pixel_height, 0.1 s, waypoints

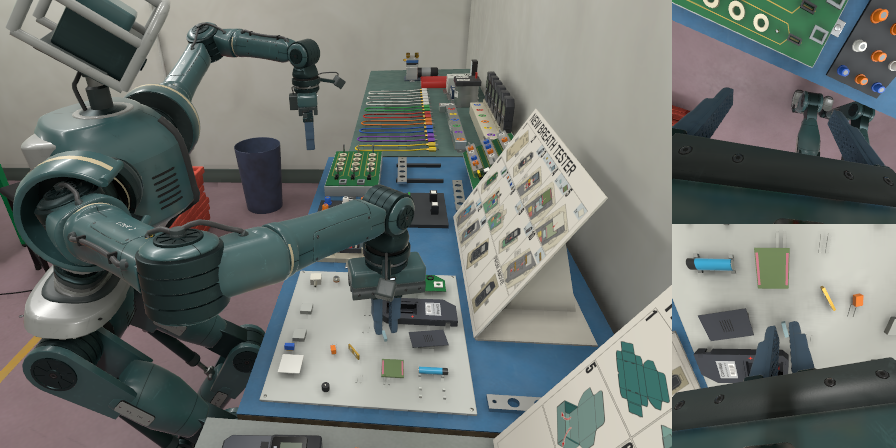R 56 529 610, -1 100 0, -99 -1 -13, 14. L -86 420 1220, 0 100 0, 6 0 -100, 110. Base. Camera 567, -2 49 87, 100 5 0

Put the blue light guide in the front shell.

R385325034500500500500 L309137146500500500500 B499500500
